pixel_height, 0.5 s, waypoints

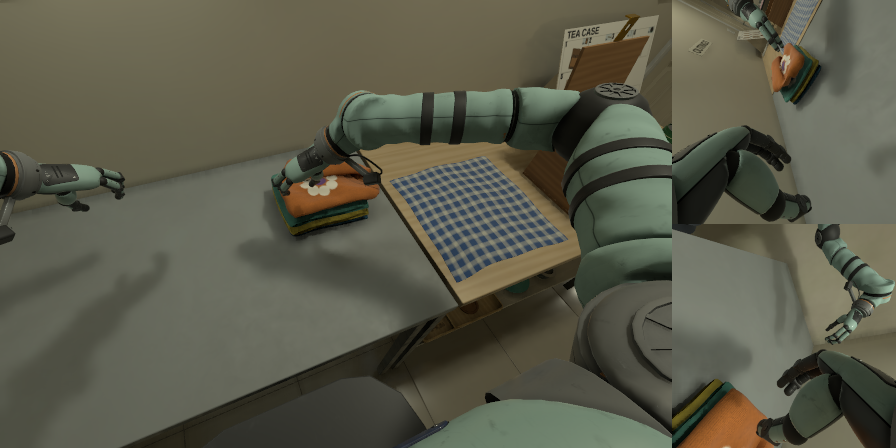R -58 429 415, -15 91 38, -93 0 -37, 40, tips 13 13 105, 17 65 105, 3 65 105. L -402 408 351, -25 93 29, -76 0 -64, 40, tips 13 -13 105, 18 -65 105, 3 -66 105. Base. Head -22 48. Camera 596, 3 80 60, 100 -3 0

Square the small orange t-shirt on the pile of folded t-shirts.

R280191166500500500499t500500500i500500500m500500500 L100199187500500500501t500500500i500500500m500499500 B500464500
